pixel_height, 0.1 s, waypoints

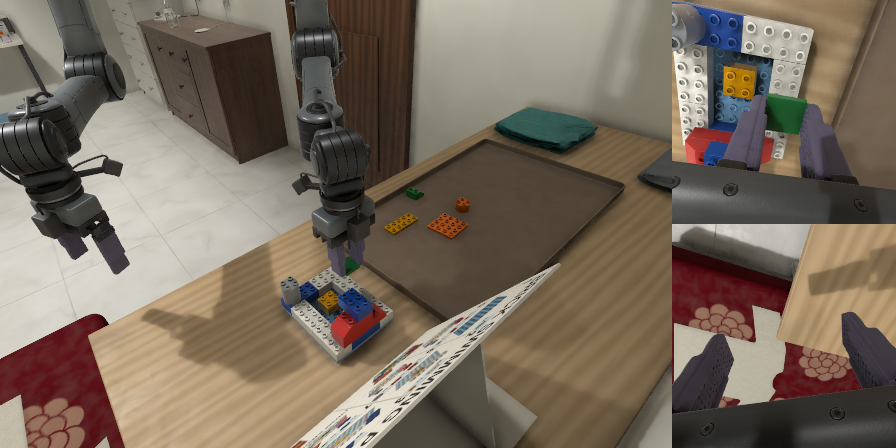R -441 421 494, 0 100 0, 91 1 -41, 94. L -15 474 502, 0 100 0, 77 0 64, 31. Base. Camera 560, -5 61 79, 100 7 0

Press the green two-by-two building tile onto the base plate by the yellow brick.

R096255139500499500500 L347270064500500500491 B500500500
